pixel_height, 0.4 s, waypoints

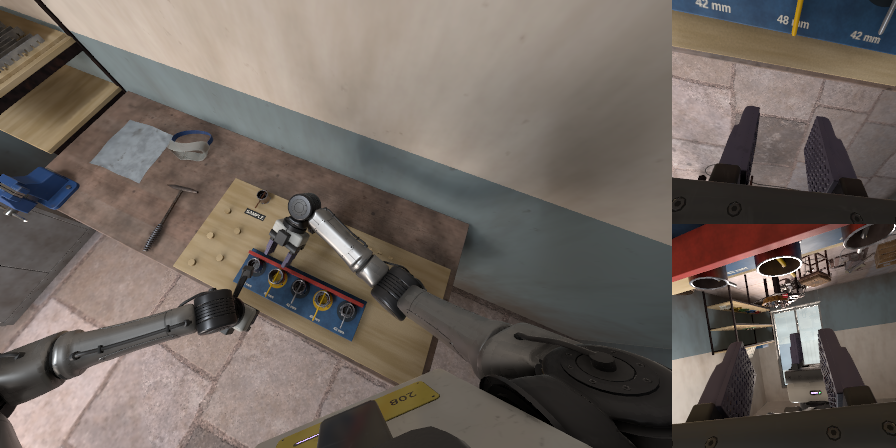R -168 671 159, -48 57 -66, 81 0 -59, 54. L -247 681 2, -1 100 -1, 91 0 -42, 40. Base. Head -19 69. Camera 830, 0 93 36, 100 0 0

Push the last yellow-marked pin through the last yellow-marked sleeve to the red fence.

done
